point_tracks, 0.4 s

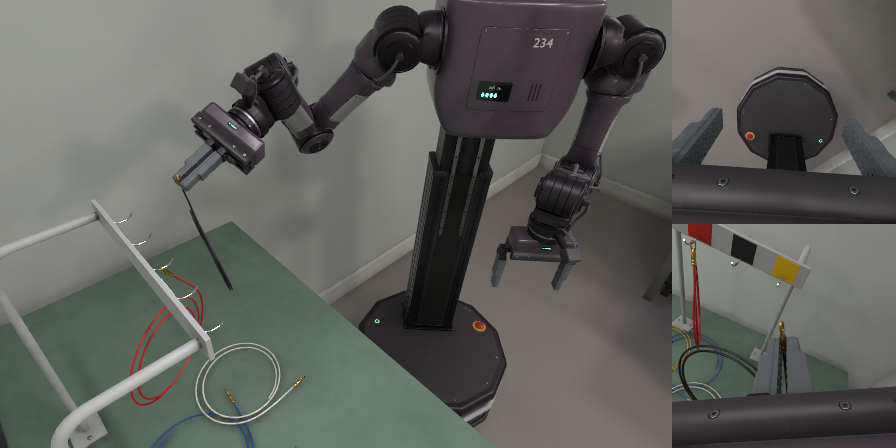R -228 -67 670, -62 71 -33, -77 -63 10, 5. L 378 114 881, -2 79 61, -100 -5 3, 110. Camera 741, 2 -79 -61
0: (238.9, 127.7, 0.710)
1: (190.0, 183.5, 0.669)
2: (178.0, 173.5, 0.671)
10: (543.7, 233.2, 0.808)
11: (492.1, 278.5, 0.883)
12: (558.1, 281.9, 0.880)

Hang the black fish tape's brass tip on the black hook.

0: (248.9, 125.5, 0.698)
1: (196.9, 178.8, 0.652)
2: (190.0, 175.2, 0.664)
10: (543.9, 233.4, 0.808)
11: (492.2, 278.7, 0.883)
12: (558.3, 282.0, 0.880)
